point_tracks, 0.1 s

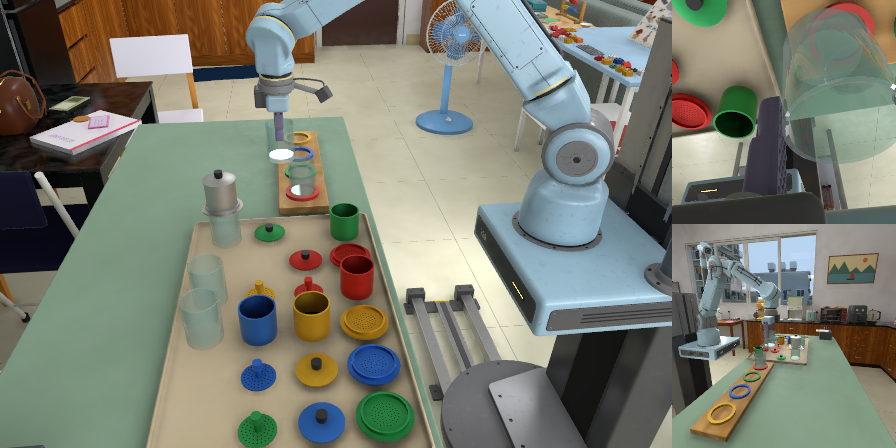R -112 -180 1061, 0 84 54, -10 -54 84, 57. Base. Camera 1428, 0 -84 -54
0: (275.0, 72.5, 0.997)
1: (278.7, 140.3, 1.029)
2: (278.4, 125.1, 1.094)
base: (0.000, 0.000, 0.000)

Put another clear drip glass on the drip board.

0: (275.2, 72.2, 0.995)
1: (278.9, 139.1, 1.032)
2: (278.6, 125.7, 1.089)
base: (0.000, -0.033, 0.000)
